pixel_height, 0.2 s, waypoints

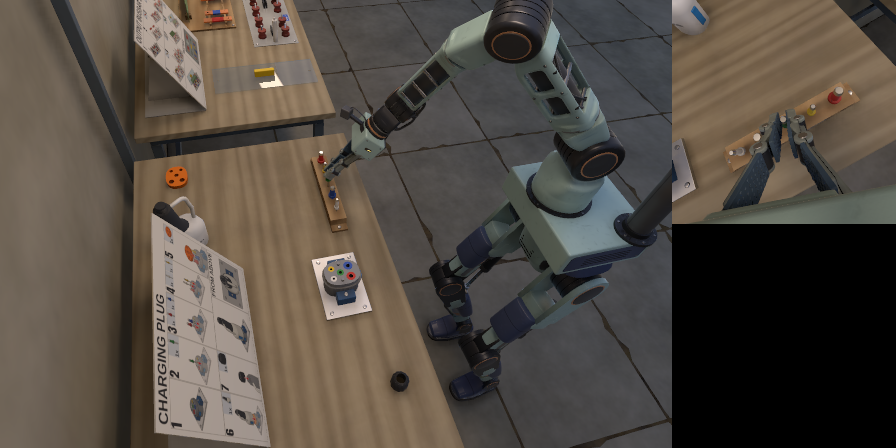R 26 906 878, -56 83 1, 3 0 100, 9. Base. Camera 999, 3 79 61, 100 -4 0

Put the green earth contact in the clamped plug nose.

R333159169500500500491 B500499500
